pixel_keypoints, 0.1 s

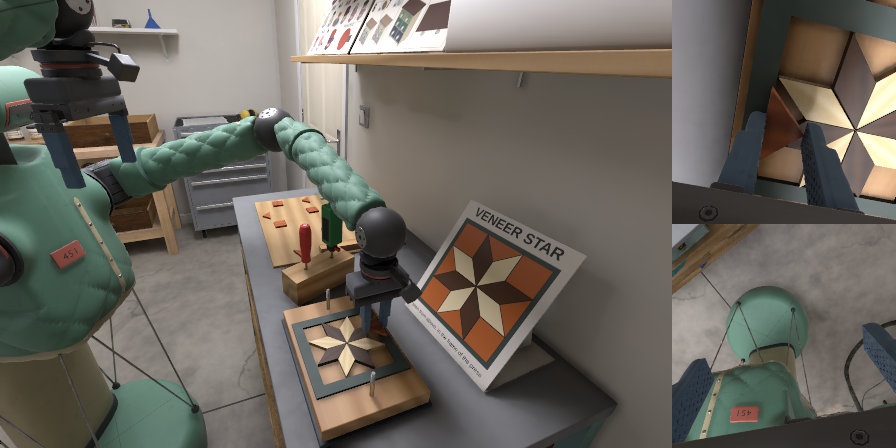R -345 -86 482, 0 89 46, -2 45 -89, 110. L 78 199 656, 0 89 46, -94 16 -31, 28. Camera 553, 0 -89 -45

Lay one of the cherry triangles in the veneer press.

R241280503295395502237433503 L540577504533652509542647496
